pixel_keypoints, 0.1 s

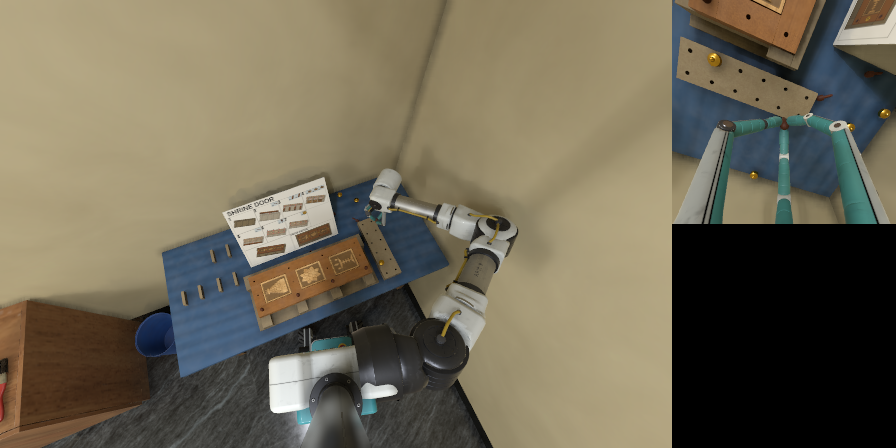R 179 -19 1246, 0 42 91, -24 -88 41, 9, tips 0 -10 199, 10 6 199, -10 6 199. Base. Camera 1235, 0 -43 -90

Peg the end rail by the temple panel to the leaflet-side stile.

R550489478546511482545506477t500510496i487493495m515491494 B500500500
